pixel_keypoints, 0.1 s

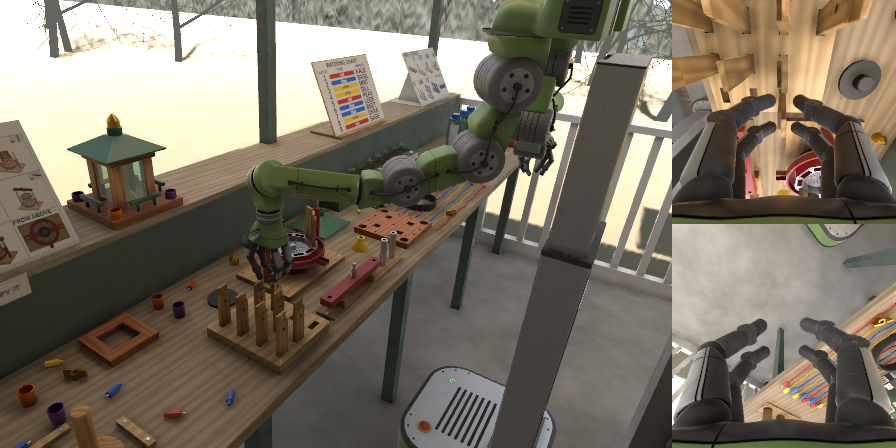R 742 -201 1797, -4 89 44, -98 4 -18, 35, tips 18 -26 147, 18 26 147, -18 26 147, -18 -26 147. L -164 124 1187, -4 89 45, -83 -28 48, 18, tips 18 17 147, 18 -17 147, -18 -17 147, -18 17 147. Base. Camera 785, 5 -90 -44

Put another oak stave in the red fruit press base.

R702373500702419501687419499t500499500i500500500m500500500r500499500 L433510501427570502441579499t500500500i500500500m500500500r500500500 B500500500
